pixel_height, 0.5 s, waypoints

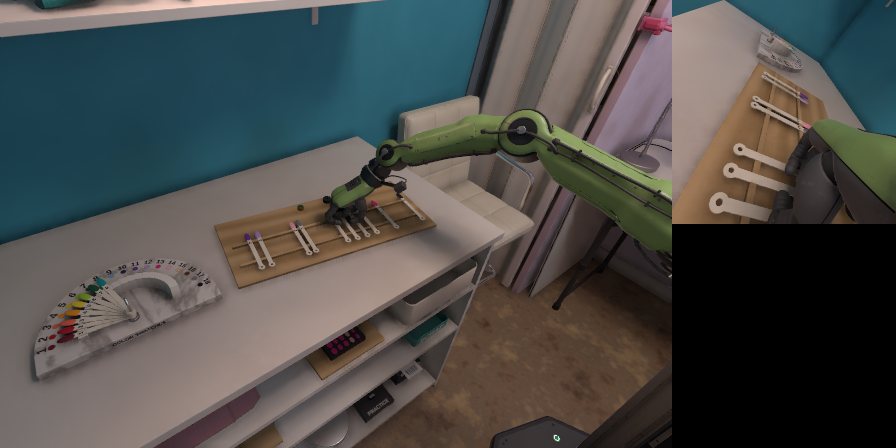R 52 648 780, -3 100 0, -98 -3 -20, 11, tips 17 28 106, 18 64 107, 7 44 74, -10 40 66. Base. Camera 659, 3 64 77, 100 -4 0

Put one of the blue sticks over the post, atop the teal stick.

R343223015500498500501t500501500i500501502m500500500r500500500 B500500500
